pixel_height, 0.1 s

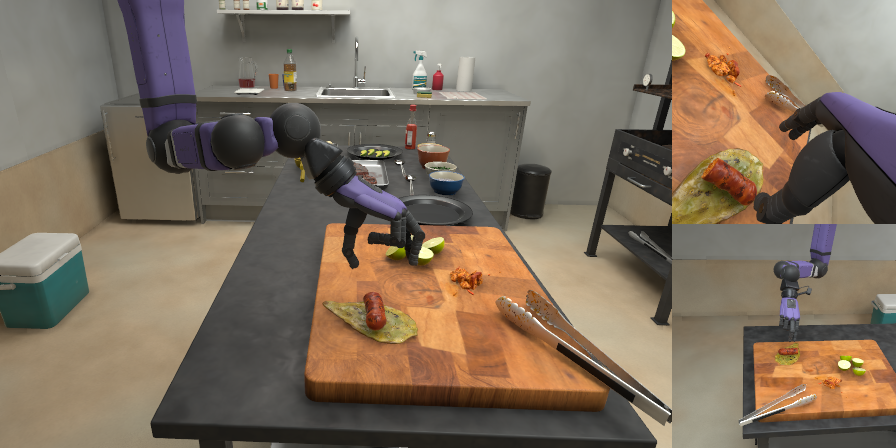R 76 326 640, 10 99 -13, 100 -10 1, 75, tips 15 3 122, 24 92 122, 7 92 123, -9 32 78, -19 32 70. Base. Camera 482, 0 39 92, 100 -1 0

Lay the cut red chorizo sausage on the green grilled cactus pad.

R383251166498501498501t500499501i500500500m500500500r500500500l501500500 B500500500
